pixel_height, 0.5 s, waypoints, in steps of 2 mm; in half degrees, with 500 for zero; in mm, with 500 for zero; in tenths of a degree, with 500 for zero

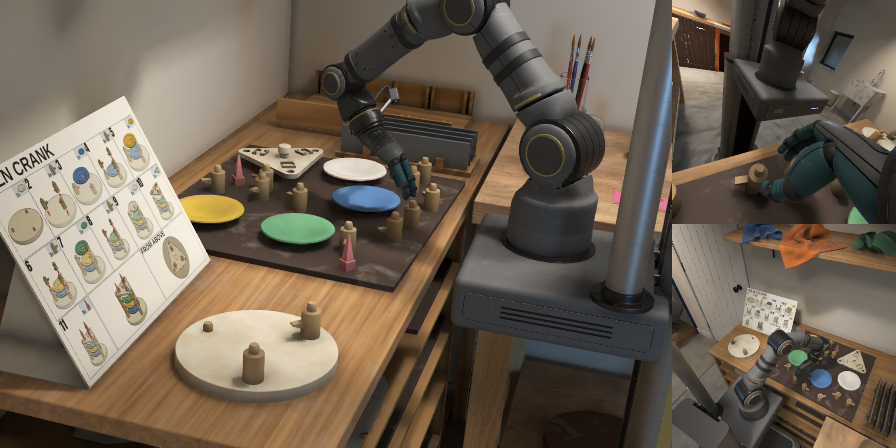R 160 637 1714, 38 92 13, 33 -1 -94, 39, tips 13 13 105, 17 65 106, 3 65 105. Base. Camera 1589, 2 39 92, 100 -6 0

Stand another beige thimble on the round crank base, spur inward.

R410212450500501500499t500500500i500500500m500500500 B500500500
